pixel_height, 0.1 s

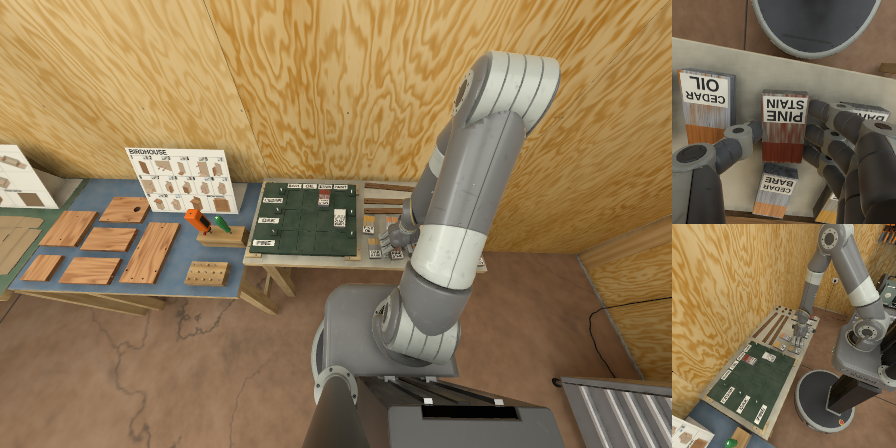R 248 853 379, 0 100 0, -100 0 -9, 46, tips 0 -36 176, 30 33 178, 0 33 178, -30 34 178. Base. Camera 879, 0 87 50, 100 0 0

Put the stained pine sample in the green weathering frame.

R395247027500500500484t500519495i500490497m500490497r500490497 B500500500
